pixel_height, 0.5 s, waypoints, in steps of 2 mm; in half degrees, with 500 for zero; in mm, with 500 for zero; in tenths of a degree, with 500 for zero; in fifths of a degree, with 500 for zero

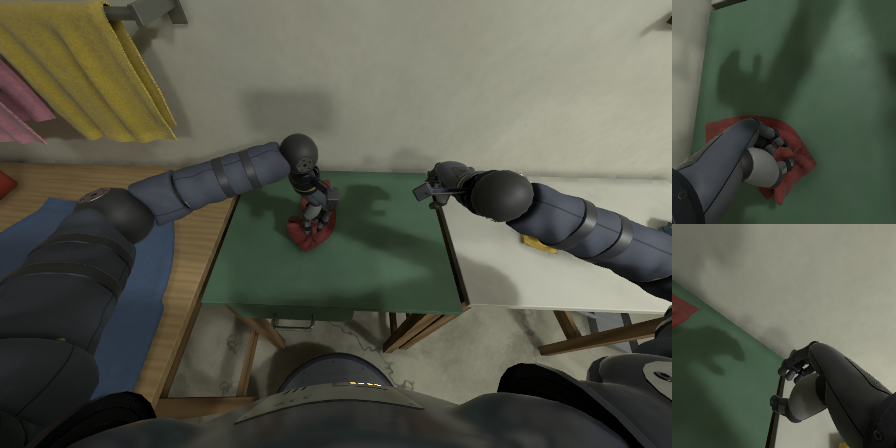R 228 411 381, 1 97 26, 4 -26 97, 31, tips 15 24 124, 21 70 125, 4 70 125, -12 71 122, -27 73 110. L -71 501 345, -42 85 -33, -67 -53 -51, 0, tips 17 -43 122, 21 -60 124, 4 -51 126, -13 -50 121, -27 -52 109. Base. Head -3 54. Camera 1343, 0 81 59, 100 0 0

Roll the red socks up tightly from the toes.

R431195466500500500501t500500499i500500500m500500500r500500500l500500500 L317228414487491516500t499491497i499508498m499500497r500494500l500496500 B500500500 E501499
